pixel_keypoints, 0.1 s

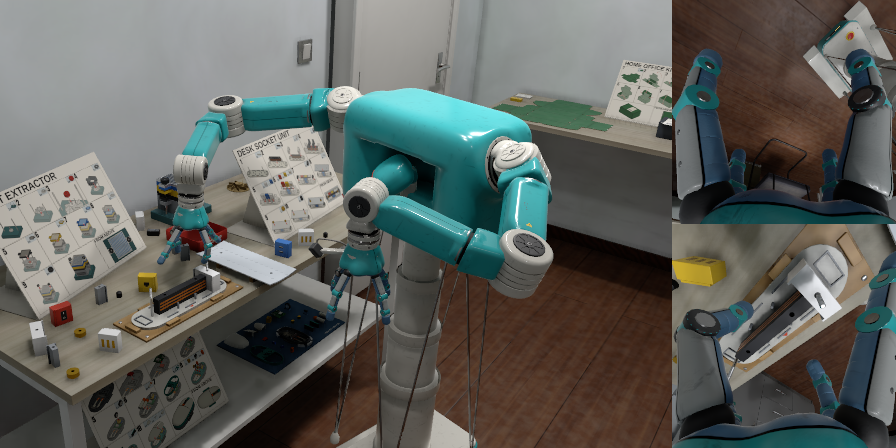R -353 72 1713, -7 93 36, 82 27 -51, 75, tips 0 -44 123, 93 0 112, 0 44 123, -96 0 109. L 45 151 1350, -4 91 41, -65 -34 68, 126, tips 0 73 123, 73 0 123, 0 -73 123, -73 0 123. Base. Camera 912, 4 -91 -41

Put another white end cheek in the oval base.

R355474500341535501370552499i503500497r500500500 L526532500498593500549640500 B543500500
